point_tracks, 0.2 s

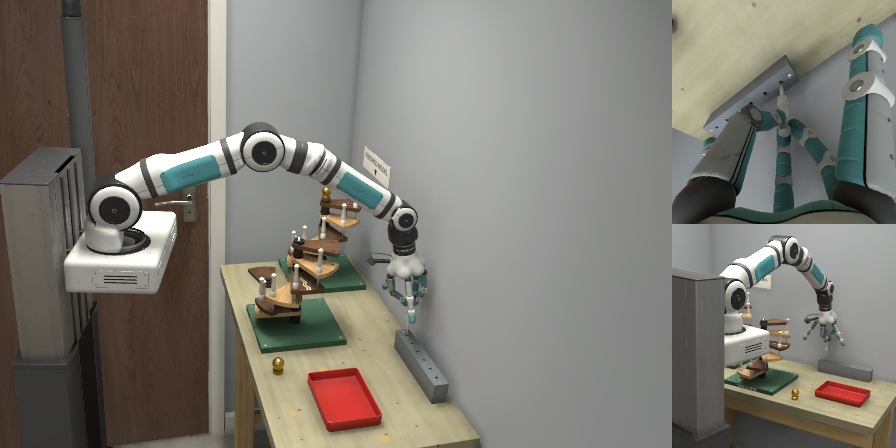R 199 208 1812, 13 91 39, 95 -22 21, 6, tips 0 -11 146, 100 -33 140, 7 9 146, -7 9 146, -95 -31 143. Base. Camera 1017, 7 -92 -38
0: (404.7, 260.1, 1.765)
1: (404.0, 300.7, 1.809)
2: (413.0, 298.3, 1.815)
3: (0.000, -0.011, 0.146)
4: (0.100, -0.033, 0.140)
5: (0.007, 0.009, 0.146)
6: (-0.007, 0.009, 0.146)
7: (-0.095, -0.031, 0.143)
base: (0.000, 0.000, 0.000)

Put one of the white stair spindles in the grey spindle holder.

0: (404.6, 261.8, 1.768)
1: (402.9, 302.6, 1.811)
2: (413.9, 299.6, 1.818)
3: (0.001, 0.015, 0.126)
5: (-0.010, -0.010, 0.127)
6: (0.006, -0.011, 0.129)
7: (-0.100, -0.033, 0.140)
